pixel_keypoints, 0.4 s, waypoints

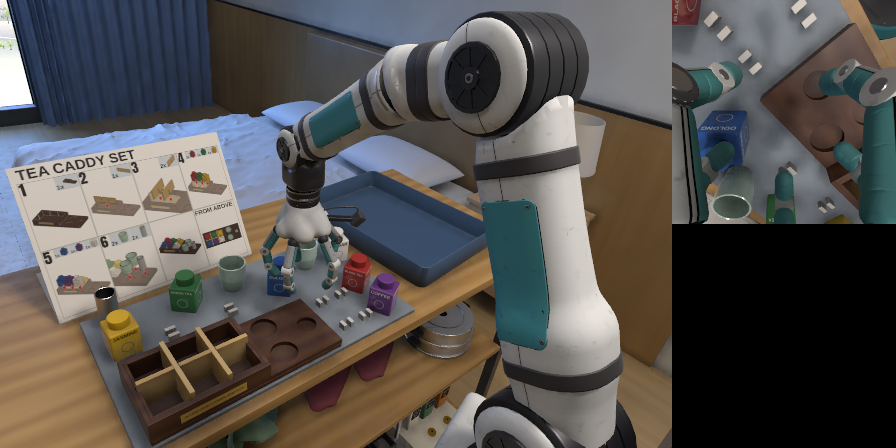R -62 90 881, -3 87 49, -82 26 -51, 96, tips 0 -62 147, 52 -17 147, 31 43 146, -31 43 146, -51 -16 147. Camera 651, 8 -86 -51

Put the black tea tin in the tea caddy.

R505465569519534554485552576t500515500i482506500m489484500r511484500l518505500
